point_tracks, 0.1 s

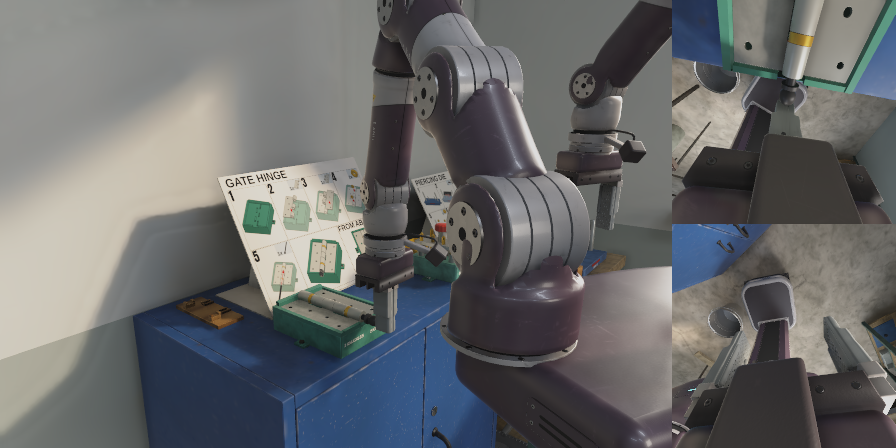R 408 2 827, 1 97 26, 93 -11 36, 94. L 82 165 826, 2 97 23, 67 -19 72, 0. Base. Camera 418, -2 -97 -25
0: (589.3, 151.5, 0.796)
1: (554.6, 227.8, 0.806)
2: (605.9, 220.3, 0.847)
10: (384.1, 253.1, 0.798)
11: (387.8, 320.5, 0.833)
12: (380.6, 324.5, 0.818)
base: (0.000, 0.000, 0.000)

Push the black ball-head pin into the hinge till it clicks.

0: (588.5, 151.6, 0.797)
1: (554.0, 227.9, 0.807)
2: (605.4, 220.3, 0.848)
10: (377.6, 250.9, 0.807)
11: (380.7, 317.2, 0.844)
12: (373.4, 321.1, 0.829)
